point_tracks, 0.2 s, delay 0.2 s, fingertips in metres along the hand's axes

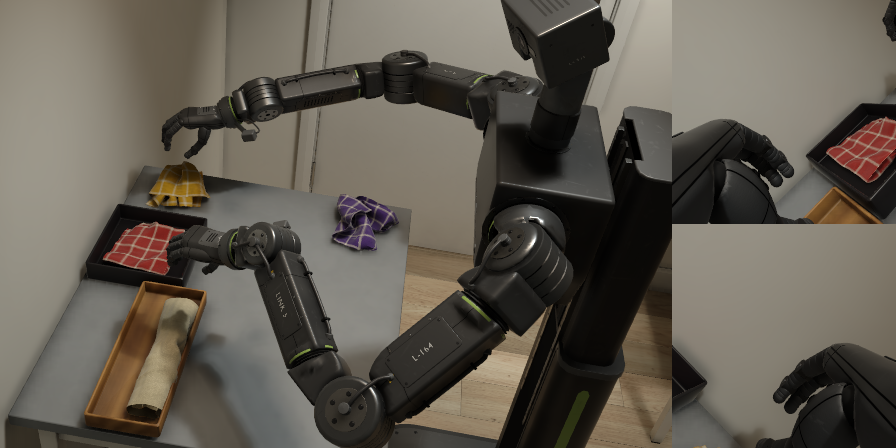R -317 -151 1686, -53 70 47, -84 -37 -39, 30, tips 12 18 105, 18 61 105, 4 61 105, -11 61 102, -23 63 92. L -239 62 1412, -38 52 77, 82 58 2, 36, tips 13 -15 105, 18 -63 105, 4 -64 105, -11 -64 102, -23 -65 92. Base. Camera 1111, 11 -77 -63
0: (204.9, 102.5, 1.629)
1: (189.1, 153.4, 1.696)
2: (166.3, 143.3, 1.676)
3 thumb: (0.012, 0.018, 0.105)
4 index: (0.018, 0.061, 0.105)
5 middle: (0.004, 0.061, 0.105)
6 ring: (-0.011, 0.061, 0.102)
7 little: (-0.023, 0.063, 0.092)
10: (212.9, 223.0, 1.321)
11: (207.0, 269.1, 1.413)
12: (180.0, 250.2, 1.412)
13 thumb: (0.013, -0.015, 0.105)
14 index: (0.018, -0.063, 0.105)
15 middle: (0.004, -0.064, 0.105)
16 ring: (-0.011, -0.064, 0.102)
17 little: (-0.023, -0.065, 0.092)
base: (0.000, 0.000, 0.000)

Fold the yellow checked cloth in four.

0: (210.4, 109.8, 1.656)
1: (208.4, 162.0, 1.728)
2: (184.5, 156.5, 1.715)
10: (212.9, 223.1, 1.321)
11: (207.0, 269.1, 1.413)
12: (180.0, 250.2, 1.412)
13 thumb: (0.013, -0.015, 0.104)
